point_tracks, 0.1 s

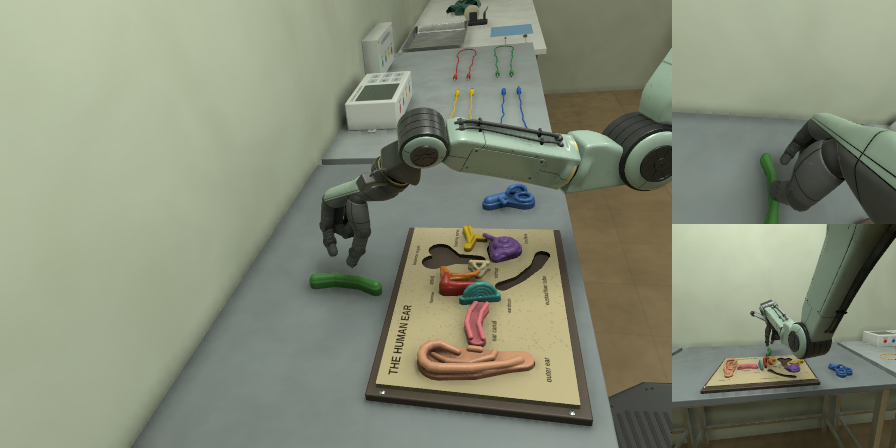R 12 50 923, -9 93 36, -65 -33 68, 15, tips 19 32 148, 20 81 150, 8 52 89, -13 48 79. Camera 583, -14 -85 -50
0: (348.1, 186.6, 0.879)
1: (348.3, 255.1, 0.911)
2: (335.1, 247.8, 0.935)
3: (0.019, 0.032, 0.148)
4: (0.020, 0.081, 0.150)
5: (0.008, 0.052, 0.089)
6: (-0.013, 0.048, 0.079)

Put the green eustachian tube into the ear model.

0: (343.2, 186.0, 0.883)
1: (349.7, 254.0, 0.914)
2: (332.8, 249.2, 0.932)
3: (0.019, 0.033, 0.148)
4: (0.020, 0.080, 0.150)
5: (0.007, 0.052, 0.089)
6: (-0.013, 0.049, 0.079)
